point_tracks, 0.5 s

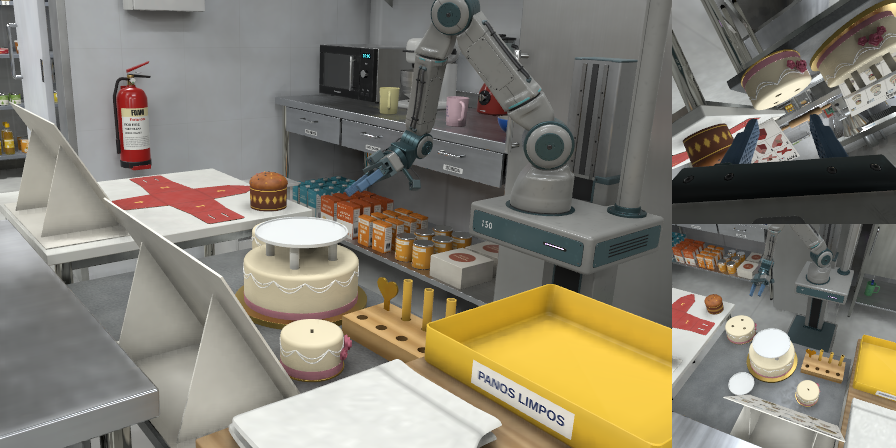R 51 -89 1697, -73 56 -39, 40 -12 -91, 59. Base. Camera 557, 2 -96 -29
0: (388.4, 162.5, 1.744)
1: (348.7, 190.4, 1.733)
2: (362.0, 185.1, 1.661)
base: (0.000, 0.000, 0.000)

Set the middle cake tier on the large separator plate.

0: (380.8, 186.8, 1.747)
1: (338.9, 218.9, 1.746)
2: (350.8, 191.4, 1.638)
